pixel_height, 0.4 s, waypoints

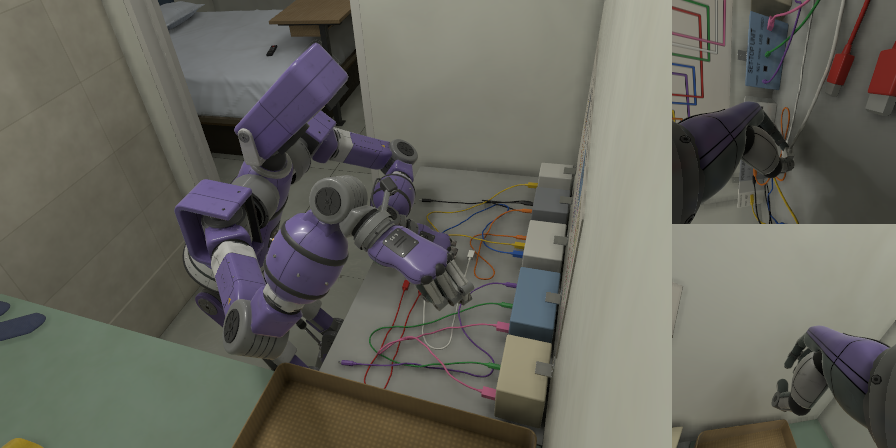R 84 568 504, 40 89 -23, 55 -43 -72, 10, tips 17 29 107, 18 65 108, 7 43 74, -10 41 66. L 164 983 1051, 49 73 48, -74 6 67, 4, tips 14 -32 124, 16 -59 126, 6 -44 69, -10 -40 61. Base. Camera 1015, -9 62 78, 99 15 0

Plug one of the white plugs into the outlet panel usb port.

R452301448500500500501t500499500i500501500m500500500r500500499 L447244064500500500496t501495499i501505499m500500498r500499498 B500500500
